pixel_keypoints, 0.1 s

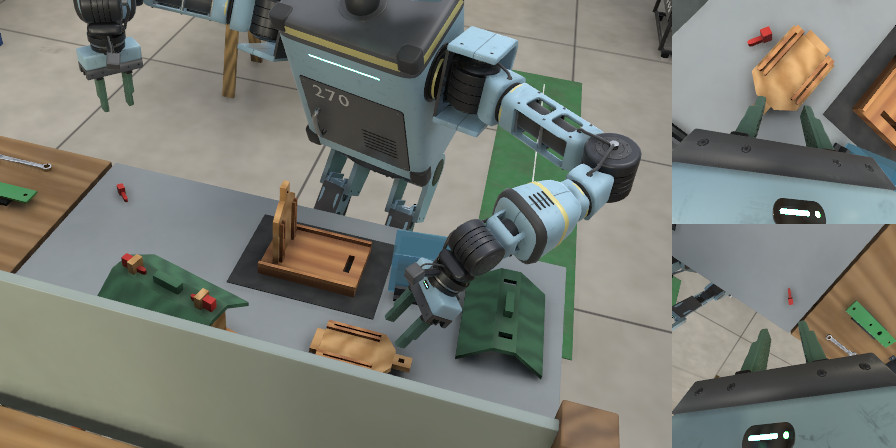R -441 -247 1435, -6 76 65, -83 33 -46, 40. L 109 182 1245, -57 69 45, -24 -66 71, 50. Base. Camera 1022, 6 -75 -65

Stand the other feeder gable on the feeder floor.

R273235500 L619614493564644495569690493 B500500500
